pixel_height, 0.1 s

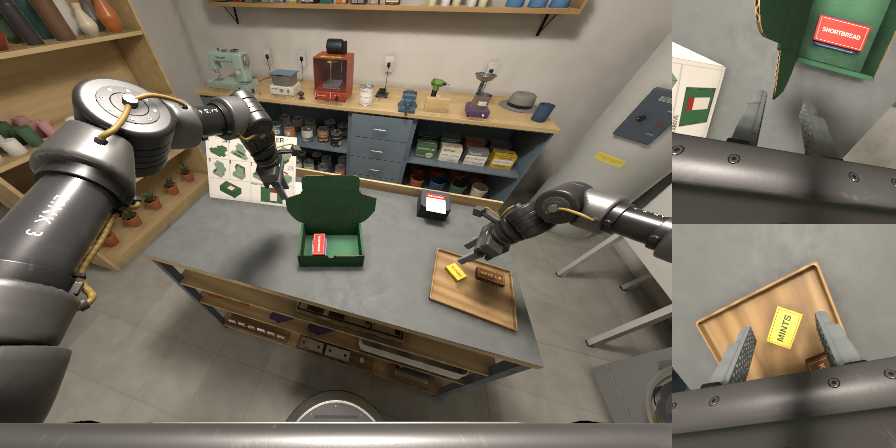R 416 587 422, -28 94 21, 59 0 80, 63. L -171 469 587, 17 98 14, 2 14 -99, 36. Base. Head 0 47. Camera 702, 0 73 68, 100 0 0

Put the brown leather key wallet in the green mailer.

R486256111500484499503 L284190233 B500500500
